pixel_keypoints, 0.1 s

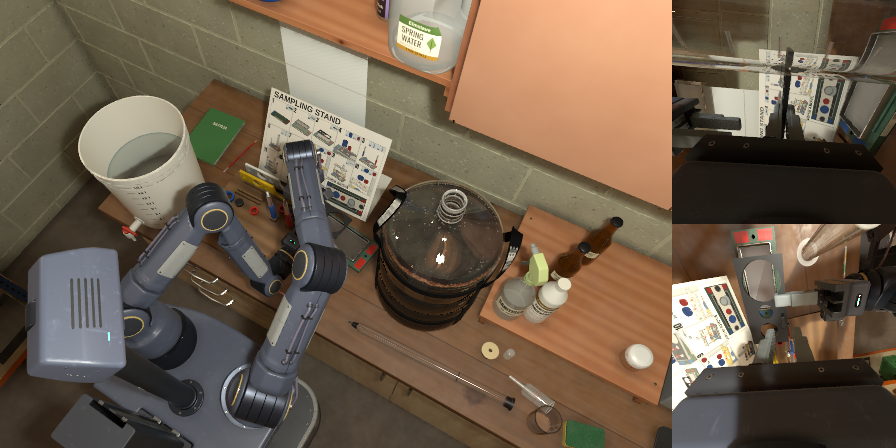R -80 -56 1382, 2 47 88, -62 70 -36, 25. L -50 0 1442, 62 -70 35, 2 46 89, 5. Base. Camera 1448, -2 -46 -89

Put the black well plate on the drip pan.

R467434503475461503465478503 L454544500482500497481496502 B500500500
